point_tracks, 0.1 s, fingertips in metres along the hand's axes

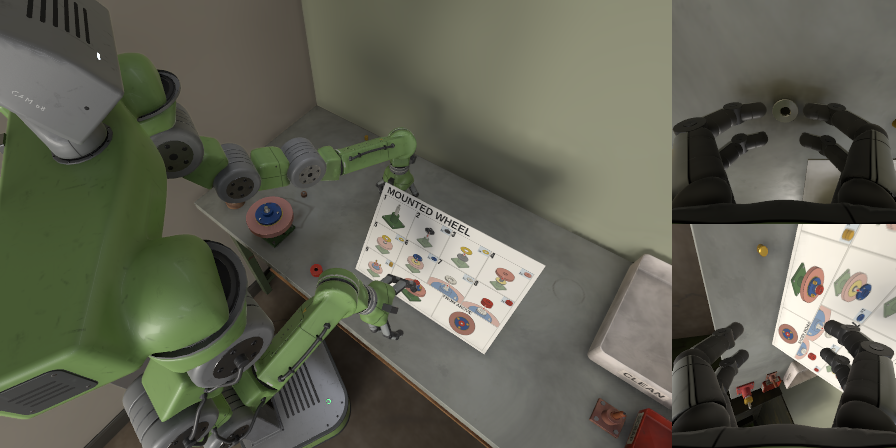R 151 200 878, 59 28 75, 33 -94 9, 90, tips 19 -53 146, 18 53 146, -18 53 147, -18 -53 147. L 205 -86 1245, 9 56 82, 76 50 -42, 36, tips 19 26 131, 18 -26 131, -18 -26 131, -18 26 130. Base. Camera 1017, -8 -56 -82
0: (372.3, 300.9, 0.788)
1: (391.2, 329.4, 0.873)
2: (405.5, 284.9, 0.883)
3 thumb: (0.019, -0.053, 0.146)
4 index: (0.018, 0.053, 0.146)
5 middle: (-0.018, 0.053, 0.147)
6 ring: (-0.018, -0.053, 0.147)
10: (397.6, 173.6, 1.147)
11: (402.6, 201.5, 1.233)
12: (389.0, 193.8, 1.257)
13 thumb: (0.019, 0.026, 0.131)
14 index: (0.018, -0.026, 0.131)
15 middle: (-0.018, -0.026, 0.131)
16 ring: (-0.018, 0.026, 0.130)
base: (0.000, 0.000, 0.000)

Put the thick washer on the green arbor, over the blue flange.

0: (372.7, 300.8, 0.788)
1: (391.6, 329.3, 0.873)
2: (405.9, 284.8, 0.884)
4 index: (0.018, 0.054, 0.146)
5 middle: (-0.018, 0.054, 0.146)
10: (397.8, 173.6, 1.147)
11: (402.8, 201.5, 1.234)
12: (389.1, 193.7, 1.257)
16 ring: (-0.018, 0.025, 0.130)
